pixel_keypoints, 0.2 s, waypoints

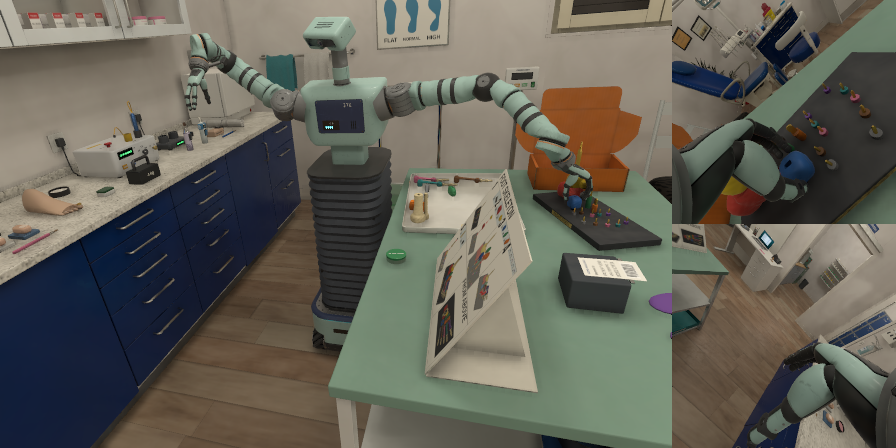R -457 -406 1383, 8 90 43, -27 44 -86, 81, tips 13 -10 103, 18 89 104, 3 90 105. L 745 -83 1269, 6 90 43, -100 7 -1, 40, tips 13 -12 105, 19 -63 105, 2 -66 105. Base. Camera 600, -8 -90 -44

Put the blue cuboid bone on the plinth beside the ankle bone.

R357264500373316500357324500t500500500 L746393492727451493749447493t500500500i500501500m501496500 B500500500
